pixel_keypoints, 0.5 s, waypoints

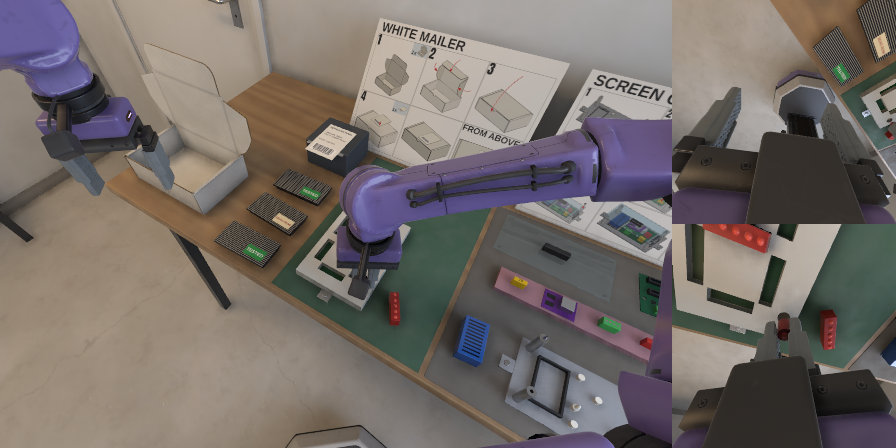R 49 96 580, 0 61 79, 100 3 -2, 15. L -309 -65 493, 0 62 79, 99 -10 8, 94. Base. Camera 1396, 0 -62 -79

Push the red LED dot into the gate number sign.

R531528517521584514531584514 L248329500 B500500500
